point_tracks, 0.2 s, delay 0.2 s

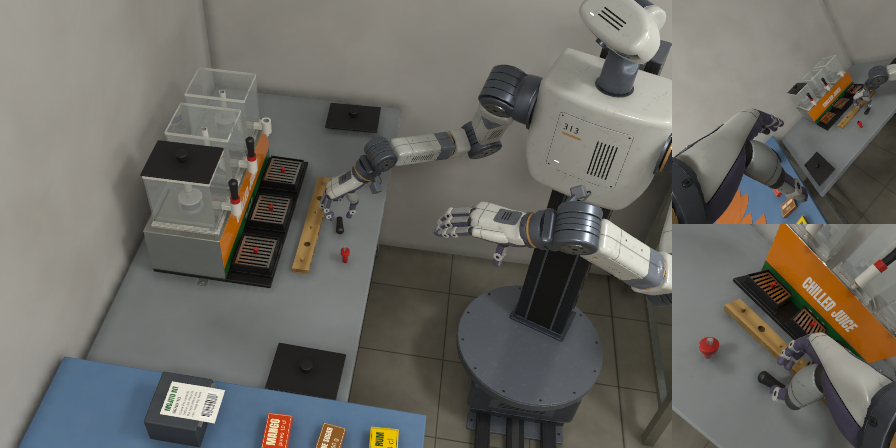R 11 -26 2036, 0 72 69, -100 3 -3, 33, tips 15 23 125, 24 71 125, 6 71 125, -10 40 66, -22 39 60. L 246 32 1347, -31 50 81, 80 60 -7, 96, tips 15 12 123, 21 -106 124, 4 -106 125, -13 -107 122, -28 -104 102. Base. Camera 1527, 1 -68 -73
0: (339.4, 180.1, 1.952)
1: (348.8, 213.1, 2.036)
2: (329.5, 213.6, 2.035)
3: (0.015, 0.023, 0.125)
4: (0.024, 0.071, 0.125)
5: (0.006, 0.071, 0.125)
6: (-0.010, 0.040, 0.066)
7: (-0.022, 0.039, 0.060)
10: (503.5, 206.6, 1.250)
11: (496.6, 260.2, 1.343)
12: (445.0, 221.7, 1.351)
13: (0.015, 0.012, 0.123)
14: (0.021, -0.106, 0.124)
15: (0.004, -0.106, 0.125)
16: (-0.013, -0.107, 0.122)
17: (-0.028, -0.104, 0.102)
base: (0.000, 0.000, 0.000)

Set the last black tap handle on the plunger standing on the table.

0: (338.9, 190.4, 1.984)
1: (348.3, 223.1, 2.066)
2: (329.1, 223.4, 2.066)
7: (-0.021, 0.039, 0.059)
10: (503.4, 206.4, 1.250)
11: (496.5, 260.1, 1.343)
12: (444.8, 221.6, 1.350)
